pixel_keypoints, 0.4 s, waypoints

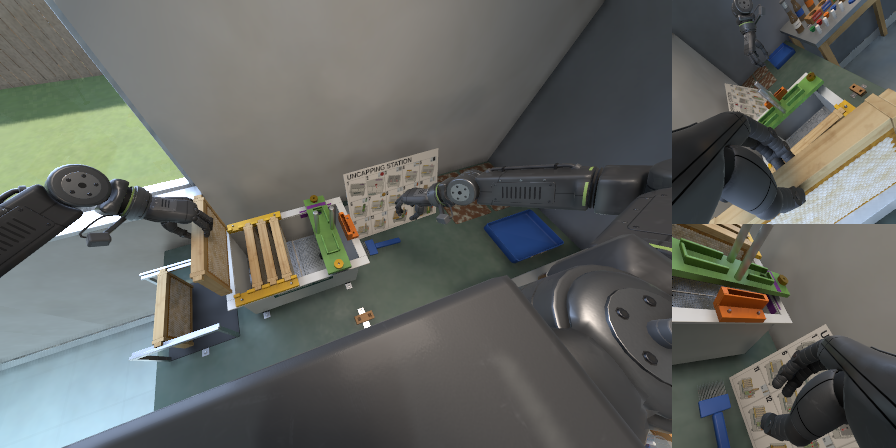R 217 -29 692, 0 54 84, -81 -49 31, 24, tips 13 21 104, 20 57 105, 5 57 105, -9 34 56, -18 33 50. L -323 22 522, -1 55 84, -95 26 -19, 21, tips 12 -23 105, 20 -57 105, 6 -57 105, -9 -36 47, -18 -35 43. Base. Head -19 57. Camera 863, 0 -54 -84

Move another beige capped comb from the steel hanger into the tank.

R581446500574489502564481498t500500500i500500500m500500500r500500499l500500500 L348456528370506526382502521t503473489i498515495m499514494r500501499l500500500 B500500500 E500500
